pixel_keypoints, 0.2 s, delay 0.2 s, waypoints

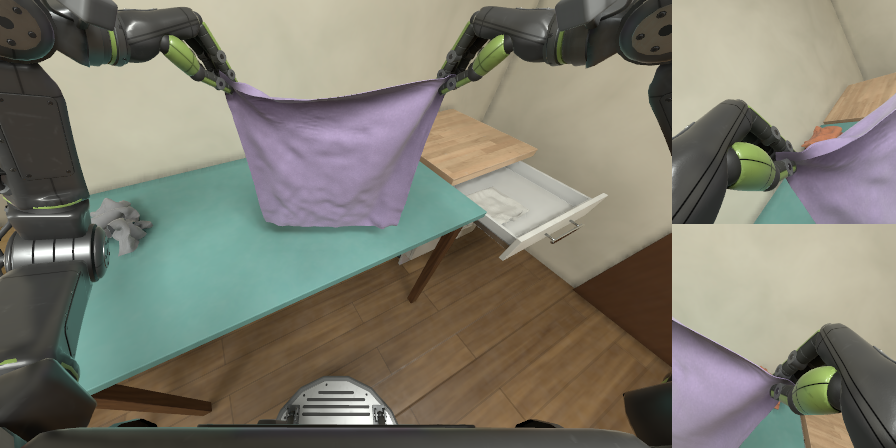R 180 -231 369, -35 23 91, -31 -94 12, 0, tips 15 42 125, 21 53 126, 4 48 126, -12 47 122, -27 49 109. L -180 -232 371, 36 24 90, -31 94 -12, 0, tips 14 -43 124, 21 -52 126, 3 -49 127, -13 -47 122, -28 -49 110. Base. Head 0 48. Camera 1363, 0 -67 -74

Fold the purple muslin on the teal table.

R688167501608298501604282501t502520492i498487494m500494497r500500500l500500500 L309168501t503482493i499513495m501507496r500500500l500499500 B519559356
